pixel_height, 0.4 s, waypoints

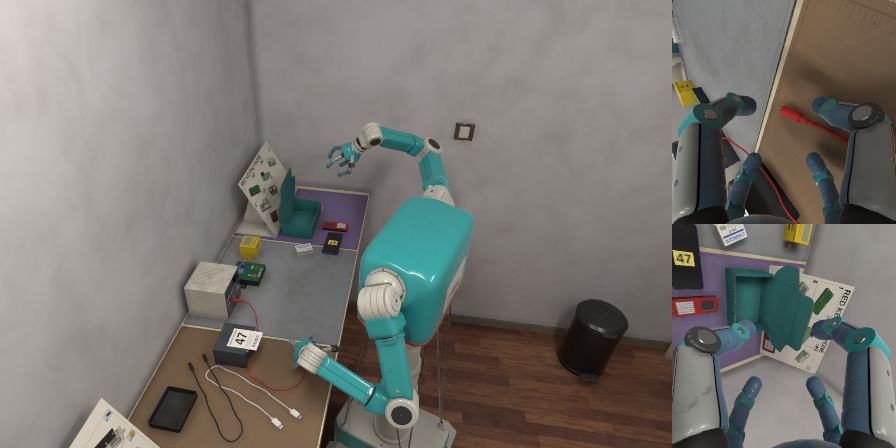R 15 929 1685, -64 74 22, -47 -60 65, 69, tips 0 -42 123, 41 0 123, 0 41 123, -41 0 123. L -84 1273 1042, -17 69 70, 81 51 -30, 69, tips 0 41 123, 41 0 123, 0 -41 123, -41 0 123. Base. Camera 1319, 1 59 81, 100 -2 0

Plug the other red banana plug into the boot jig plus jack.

R334164389499499500501t500499500i501500500m500501500r500500500 L303350044499500500498t500496500i496500500m500504500r504500500 B500500500
